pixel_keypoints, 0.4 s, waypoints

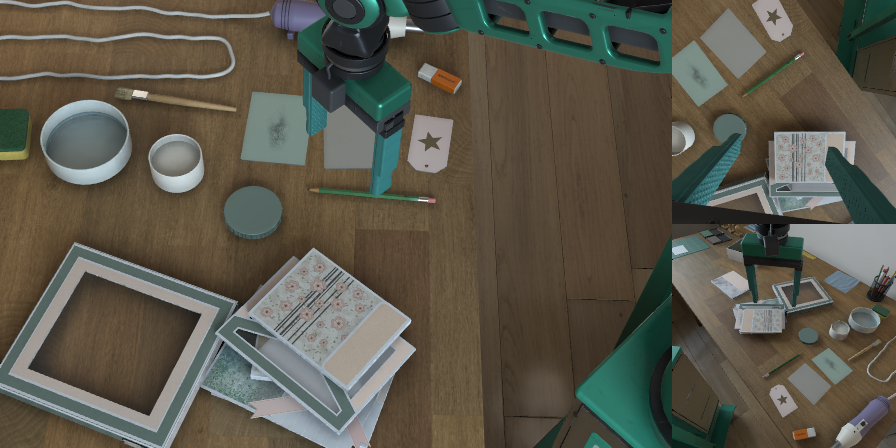R 14 -82 1290, -3 54 84, 66 65 -39, 101. Camera 1283, 1 -52 -85

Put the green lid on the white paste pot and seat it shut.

R425298586396346578454438579
